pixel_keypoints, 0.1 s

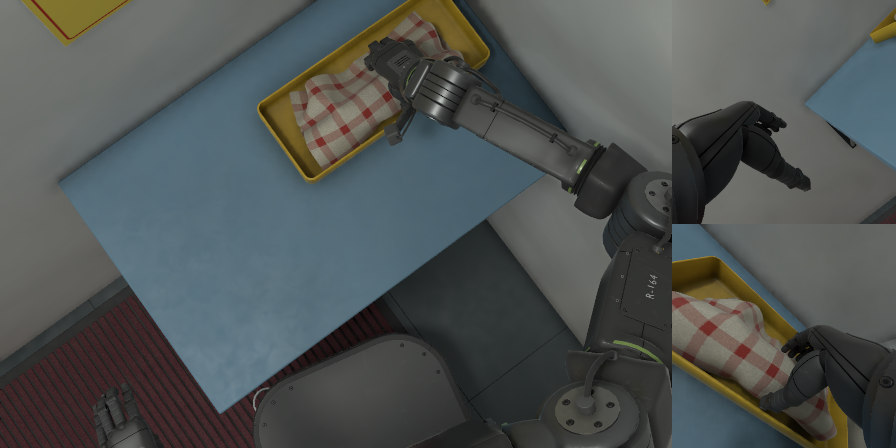R 78 -203 1288, 4 16 99, -58 -80 15, 66, tips 13 0 104, 18 78 106, 3 79 105, -10 80 102, -23 79 90. L -265 256 1184, -25 -27 93, 43 83 35, 74, tips 13 5 105, 18 -79 107, 3 -83 105, -11 -83 102, -23 -82 89. Base. Camera 1296, -1 -12 -99

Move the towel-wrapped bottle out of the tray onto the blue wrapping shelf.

R553246501569325500535257502t500500500i500500500m500500500r500499500l500502500 L307851500321824501284742499t500500500i500496499m500500500r500501500l500500500
